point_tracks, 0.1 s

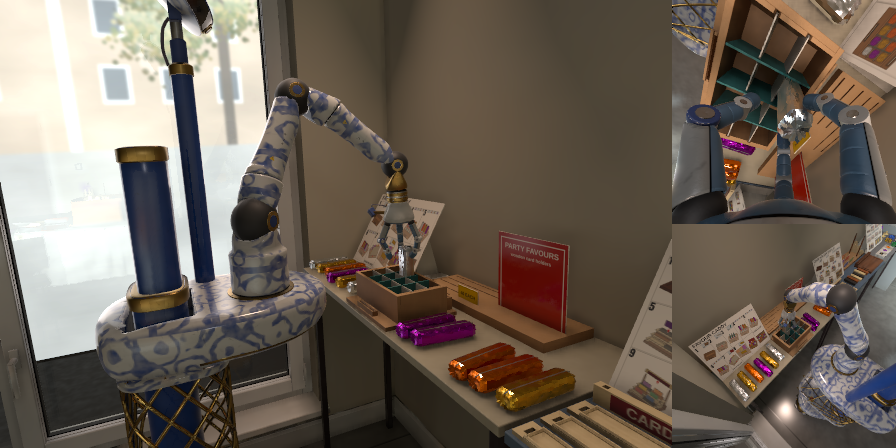R 189 80 1159, 11 97 20, 92 -17 34, 54, tips 0 -39 147, 29 16 148, -29 16 148. Base. Camera 449, -5 -98 -18
0: (397.3, 210.1, 1.135)
1: (389.2, 253.4, 1.146)
2: (411.5, 248.3, 1.172)
3: (0.000, -0.039, 0.147)
4: (0.029, 0.016, 0.148)
5: (-0.029, 0.016, 0.148)
base: (0.000, 0.000, 0.000)

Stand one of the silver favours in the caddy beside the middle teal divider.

0: (397.3, 210.0, 1.135)
1: (391.6, 252.8, 1.149)
2: (409.3, 248.7, 1.169)
4: (0.025, 0.015, 0.147)
5: (-0.024, 0.015, 0.147)
